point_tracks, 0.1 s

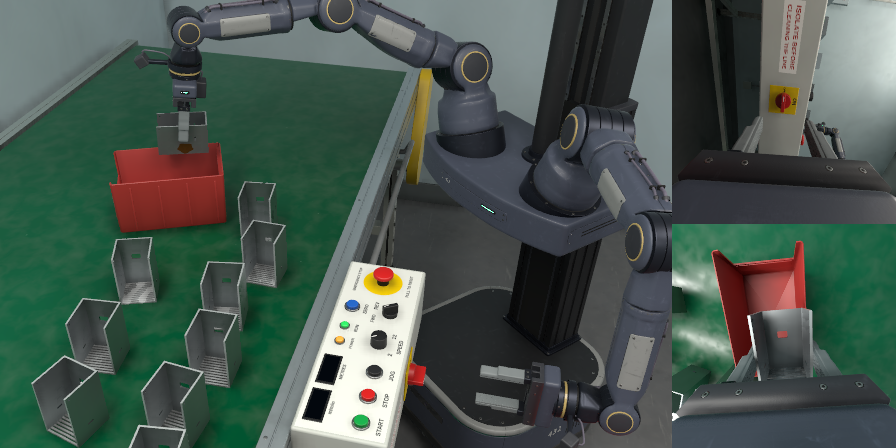R -331 -209 1567, -14 83 54, -19 -56 81, 68. L 263 285 1277, -97 -14 18, 0 -81 -58, 60. Camera 1659, 1 -82 -57
0: (183.6, 74.5, 1.503)
1: (182.5, 135.9, 1.532)
2: (181.9, 117.7, 1.603)
10: (553.9, 397.1, 1.255)
11: (486.7, 369.0, 1.254)
12: (481.1, 400.1, 1.300)

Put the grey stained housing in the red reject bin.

0: (176.4, 80.0, 1.480)
1: (174.6, 141.1, 1.514)
2: (175.1, 124.4, 1.577)
10: (553.9, 397.3, 1.255)
11: (486.8, 369.2, 1.254)
12: (481.1, 400.3, 1.300)
